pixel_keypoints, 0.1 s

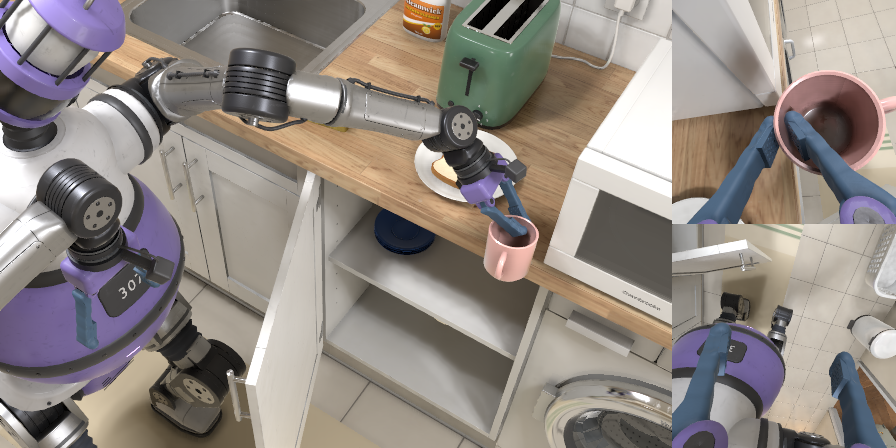R -281 108 1015, 0 65 76, -56 63 -54, 100. L 304 1 1299, 61 72 34, -48 67 -57, 4. Camera 1985, 0 -65 -76

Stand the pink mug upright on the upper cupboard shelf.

R263536500 L648460495683550492688539489
